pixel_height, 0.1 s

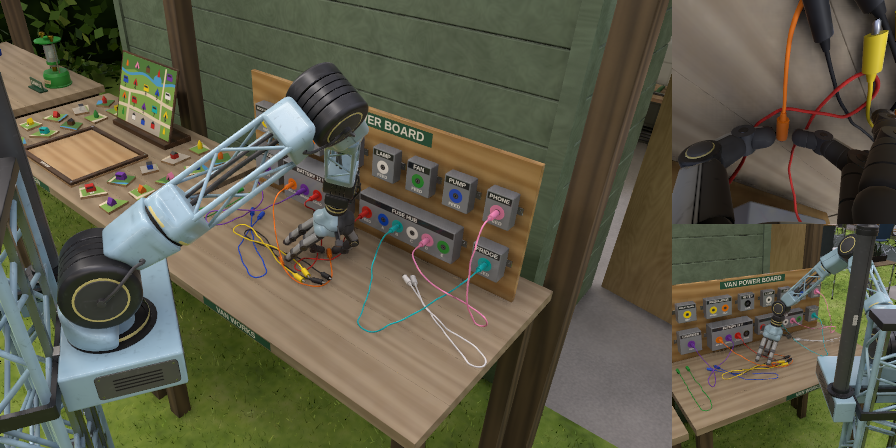R -15 978 1362, -12 97 23, -99 -10 -12, 19, tips 0 -23 158, 30 116 164, 0 20 159, -30 118 163. Base. Camera 985, 0 54 84, 100 -1 0

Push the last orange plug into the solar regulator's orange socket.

R327251007500500499510t500494500i500511491m500504501r500507494 B500500500
